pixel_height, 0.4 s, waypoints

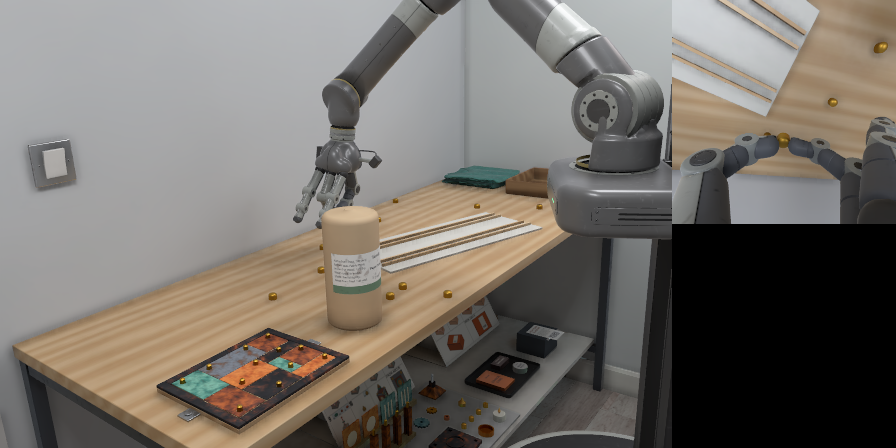R -20 401 1460, -12 99 -1, -54 -7 -84, 10, tips 0 -18 158, 30 115 165, 0 15 160, -30 116 164. Base. Camera 510, -2 28 96, 100 5 0

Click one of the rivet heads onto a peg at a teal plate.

R304225120500494500497t500501500i500505496m500499499r500500499 B500500500
